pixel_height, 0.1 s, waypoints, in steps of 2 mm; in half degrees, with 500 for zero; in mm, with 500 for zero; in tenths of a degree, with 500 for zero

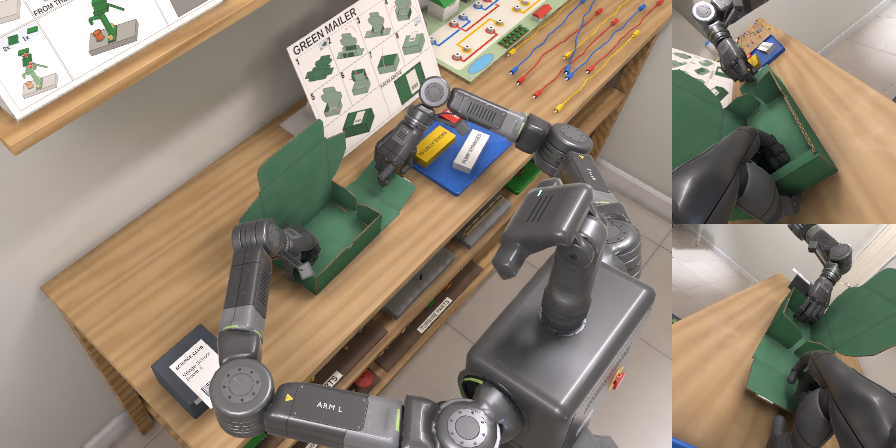R 156 1176 993, -8 99 -9, -70 -12 -70, 28, tips 16 17 107, 16 77 108, 6 43 74, -10 40 66, -21 39 60. L -54 1179 751, -3 100 -3, -62 -4 -78, 41, tips 15 -19 124, 21 -76 126, 3 -74 125, -13 -75 122, -28 -78 109. Base. Camera 2018, 1 81 59, 100 -2 0

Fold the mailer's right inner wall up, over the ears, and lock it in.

R391184412500500500499t500500500i500500500m500500501r500499500l500500500 L299271413497500502501t500497500i500492502m501499500r500500500l500500500 B500500500
